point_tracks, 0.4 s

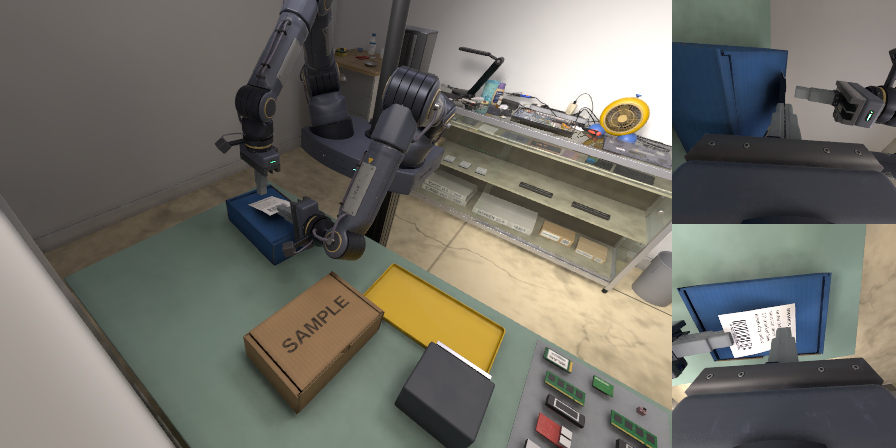R -197 -92 821, -9 77 63, -68 -51 53, 0. L -135 -34 784, -68 -33 65, -6 -86 -50, 0. Base. Camera 1405, 10 -77 -63
0: (257.9, 146.5, 0.745)
1: (262.8, 190.1, 0.816)
2: (258.7, 186.7, 0.826)
10: (312.0, 225.6, 0.706)
11: (281.4, 206.1, 0.779)
12: (282.5, 213.0, 0.789)
base: (0.000, 0.000, 0.000)

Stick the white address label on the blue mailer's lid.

0: (259.0, 158.9, 0.766)
1: (263.6, 200.4, 0.836)
2: (259.5, 196.9, 0.846)
10: (312.6, 231.6, 0.713)
11: (282.2, 211.7, 0.786)
12: (283.3, 218.5, 0.796)
